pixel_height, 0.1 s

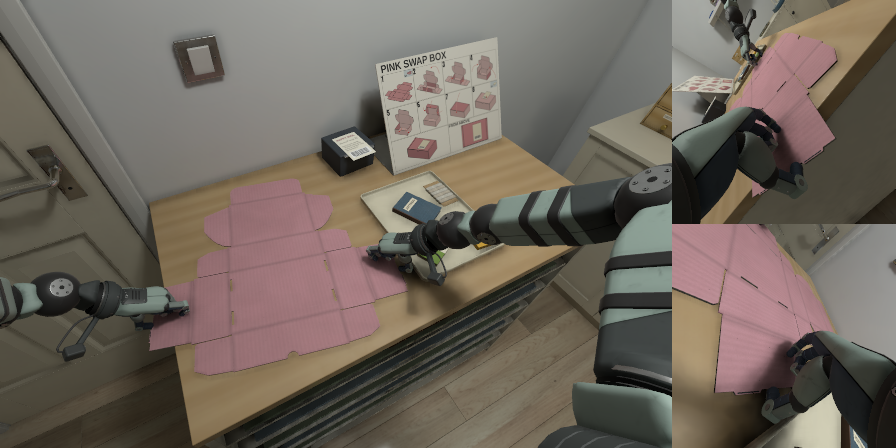R 118 635 429, -7 100 3, -91 -8 41, 32, tips 11 8 91, 13 70 91, 5 37 62, -8 34 55. L -342 637 295, 8 100 3, -92 9 -38, 33, tips 12 -8 91, 12 -71 92, 5 -37 62, -8 -34 56. Base. Head -14 49. Camera 636, 0 75 66, 100 0 0

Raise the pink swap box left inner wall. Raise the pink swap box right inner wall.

R385263007500500502497t506503499i500500500m500500500r500500500 L169317005499500500500t500497499i499494502m500500500r500500499 B500500500 E500500
